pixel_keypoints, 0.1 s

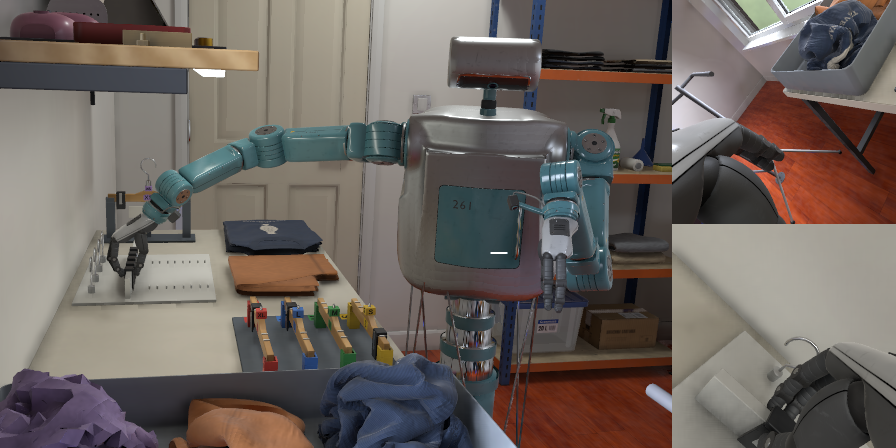R -490 109 1741, -4 98 21, -98 0 -21, 17, tips 15 31 125, 24 63 125, 6 63 125. L 382 126 1321, -4 98 21, 17 -20 96, 96, tips 15 12 123, 21 -106 124, 4 -106 125. Base. Camera 548, 4 -98 -21

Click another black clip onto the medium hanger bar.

R293484498299557497289557499t501511497i499494499m500494498 B500500500
